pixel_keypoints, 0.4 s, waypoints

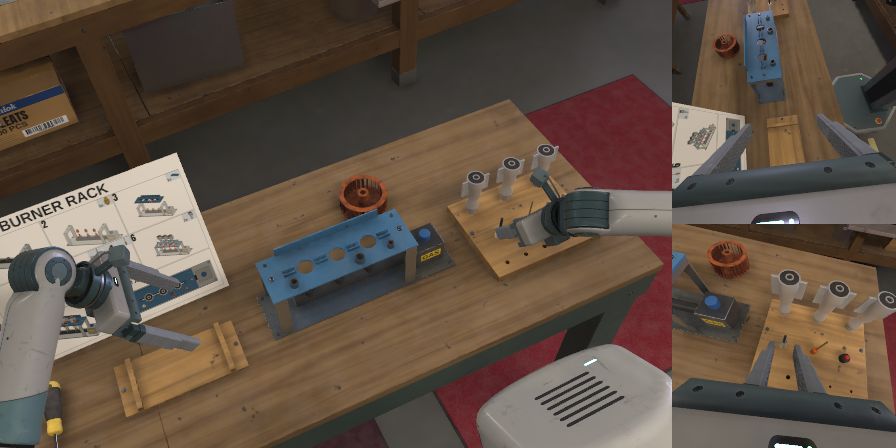R 354 9 1352, -24 11 96, 87 -41 26, 34. L -266 151 1133, 56 31 76, 40 70 -59, 120. Base. Camera 1162, -6 -62 -78

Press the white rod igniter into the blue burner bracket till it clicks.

R700496510 L287606500355681500333584499 B500500500
